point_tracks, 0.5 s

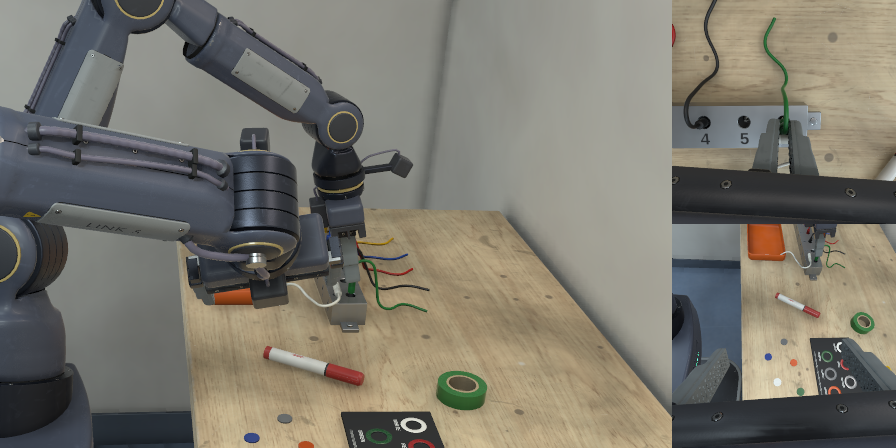R -65 57 998, -1 32 95, 99 -15 6, 110. L 22 66 1432, 12 91 40, 9 40 -91, 9. Camera 682, 9 -92 -39
0: (261.0, 244.8, 0.884)
1: (202.2, 292.1, 0.994)
2: (333.6, 271.4, 1.002)
10: (340.3, 191.1, 1.383)
11: (351.5, 274.2, 1.419)
12: (349.4, 265.2, 1.445)

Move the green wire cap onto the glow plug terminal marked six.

0: (261.0, 244.7, 0.884)
1: (202.3, 292.0, 0.994)
2: (333.7, 271.2, 1.002)
10: (339.4, 196.2, 1.387)
11: (350.0, 277.6, 1.426)
12: (348.6, 271.3, 1.444)
